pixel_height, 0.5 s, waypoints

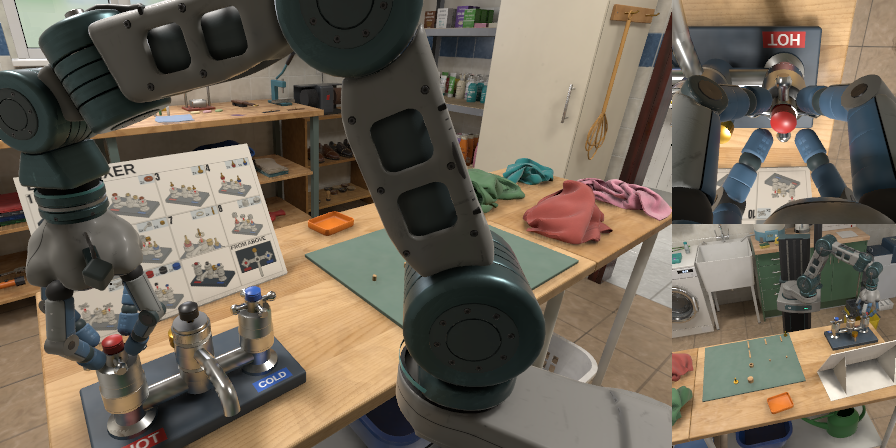R -258 321 378, 0 100 0, -99 0 15, 36, tips 0 -27 158, 28 0 157, 0 28 157, -28 0 158. Base. Camera 478, 1 41 91, 100 -2 0

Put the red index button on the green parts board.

R110338155500500500490t500505500i495500500m500495500r506500500
